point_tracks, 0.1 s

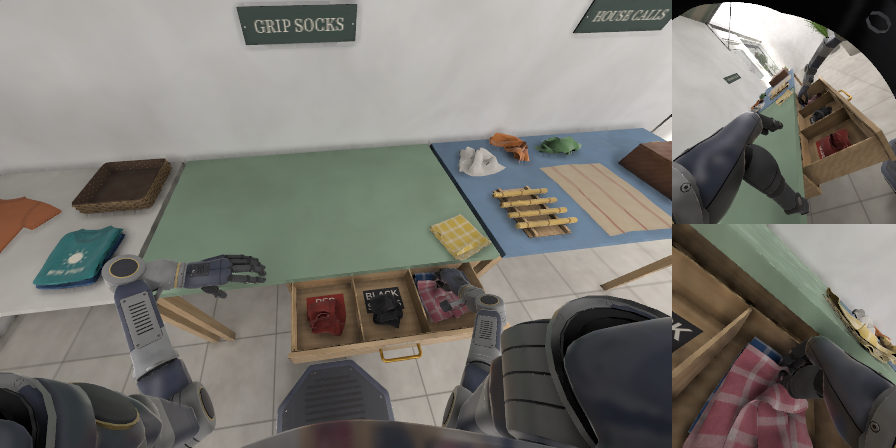R 387 226 841, -2 44 90, -12 -89 43, 0, tips 16 54 119, 22 68 128, 4 64 127, -13 62 122, -28 64 110. L -248 167 597, 41 47 78, -88 43 20, 96, tips 15 18 120, 21 -108 123, 4 -112 122, -12 -113 118, -28 -110 98. Base. Camera 1491, 0 -61 -79
0: (454.0, 276.0, 0.733)
1: (438.9, 285.9, 0.836)
2: (437.2, 280.5, 0.845)
3: (0.016, 0.054, 0.119)
4: (0.022, 0.068, 0.128)
5: (0.004, 0.064, 0.127)
6: (-0.013, 0.062, 0.122)
7: (-0.028, 0.064, 0.110)
10: (202.9, 271.9, 0.503)
11: (224.8, 293.6, 0.608)
12: (259.6, 277.2, 0.586)
13: (0.015, 0.018, 0.120)
14: (0.021, -0.108, 0.123)
15: (0.004, -0.112, 0.122)
16: (-0.012, -0.113, 0.118)
17: (-0.028, -0.110, 0.098)
base: (0.000, 0.000, 0.000)

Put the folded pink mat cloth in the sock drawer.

0: (454.2, 276.0, 0.732)
1: (440.3, 290.3, 0.829)
2: (435.7, 275.3, 0.852)
3: (0.015, 0.013, 0.124)
4: (0.021, 0.065, 0.123)
5: (0.004, 0.065, 0.125)
6: (-0.013, 0.067, 0.122)
7: (-0.028, 0.069, 0.109)
10: (202.9, 271.9, 0.503)
11: (224.9, 293.6, 0.608)
12: (259.7, 277.2, 0.586)
13: (0.015, 0.019, 0.119)
14: (0.021, -0.112, 0.120)
16: (-0.012, -0.113, 0.119)
